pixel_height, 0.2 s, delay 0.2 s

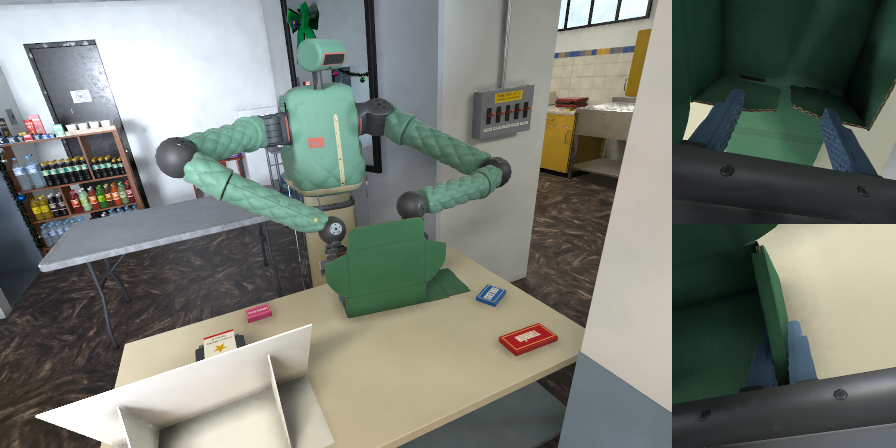R -39 637 918, 9 88 -46, -98 0 -20, 9. L 186 592 982, 0 100 0, -15 0 99, 72. Base. Camera 676, -4 39 92, 100 10 0

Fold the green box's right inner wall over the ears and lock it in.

R344302016501500499498 L412270070501500501502 B500500500
